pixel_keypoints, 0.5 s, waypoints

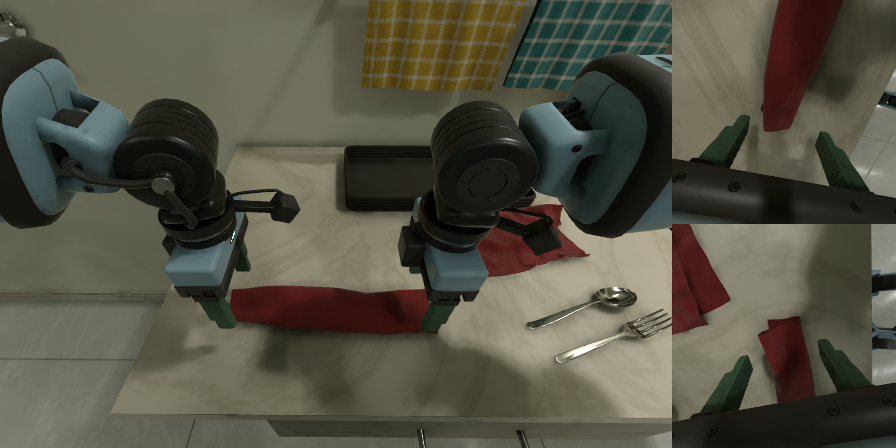R 118 92 384, 1 70 71, -1 71 -70, 76. L -137 89 387, 0 71 70, 0 70 -71, 76. Base. Head 0 45. Camera 1203, 0 -71 -71

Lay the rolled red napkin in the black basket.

R604532573577571556591666558 L385522585401650578415567559 B500500500
